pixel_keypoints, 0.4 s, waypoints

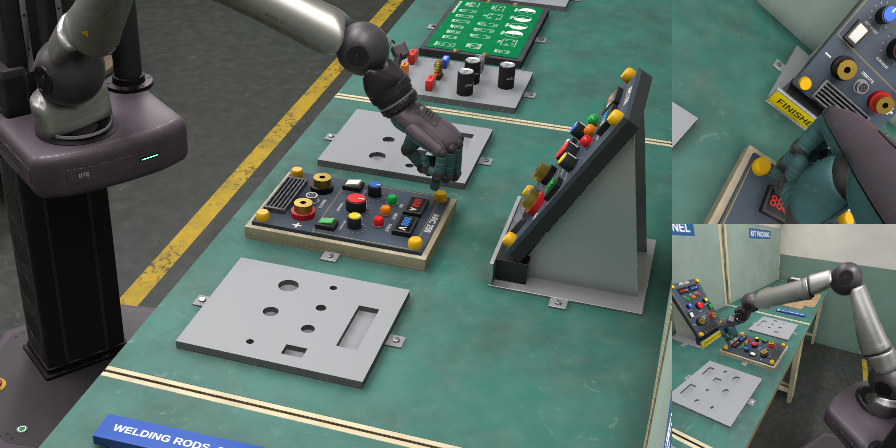R 149 -60 1686, -1 86 51, 95 17 -28, 0, tips 21 44 80, 17 46 124, 6 44 74, -10 40 66, -22 39 59. Base. Camera 870, 0 -86 -51

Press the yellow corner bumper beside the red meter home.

R605337506595442506607446506t499500500i500502501m500500500r500499500l500500500 B500500500
